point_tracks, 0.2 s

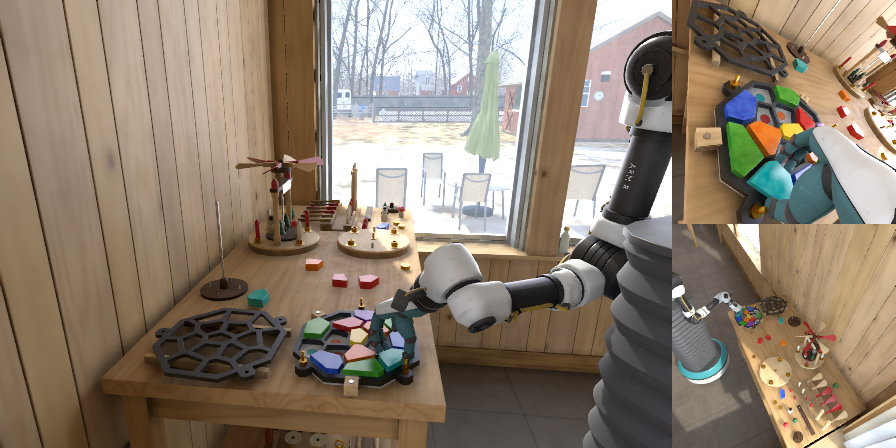R 107 241 788, 1 96 29, -65 -22 73, 39, tips 15 17 125, 24 73 125, 6 69 126, -10 42 56, -22 42 51. Base. Camera 489, 0 -96 -29
0: (393.9, 292.9, 0.753)
1: (403.8, 357.8, 0.766)
2: (380.3, 344.1, 0.809)
3: (0.015, 0.017, 0.125)
4: (0.024, 0.073, 0.125)
5: (0.006, 0.069, 0.126)
6: (-0.010, 0.042, 0.056)
7: (-0.022, 0.042, 0.051)
base: (0.000, 0.000, 0.000)

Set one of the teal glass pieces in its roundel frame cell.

0: (393.9, 290.5, 0.752)
1: (407.1, 357.5, 0.759)
2: (377.5, 340.4, 0.813)
3: (0.015, 0.008, 0.125)
4: (0.024, 0.084, 0.125)
5: (0.006, 0.083, 0.126)
6: (-0.010, 0.041, 0.058)
7: (-0.022, 0.041, 0.052)
